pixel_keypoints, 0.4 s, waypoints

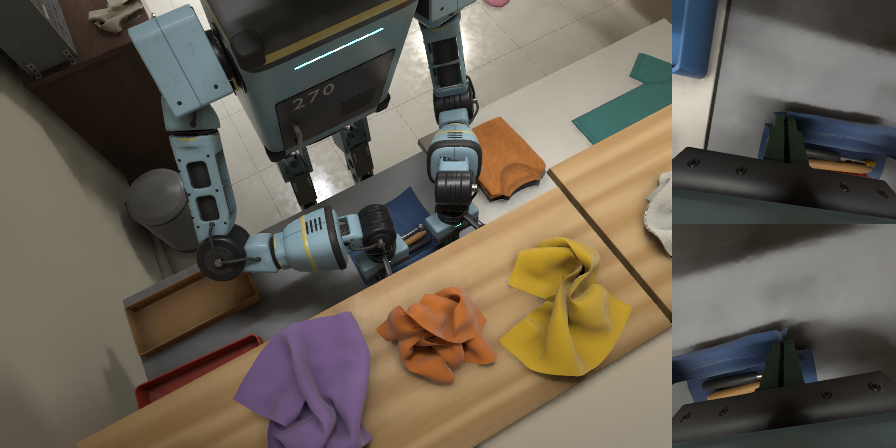R 120 131 988, 19 60 78, -88 45 -13, 3. L 280 49 1011, 19 59 78, -88 45 -12, 3. Base. Camera 1045, -6 -37 -93

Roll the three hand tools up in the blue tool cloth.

R553566497560595505550604504 L624511498614552504625544505 B500500500
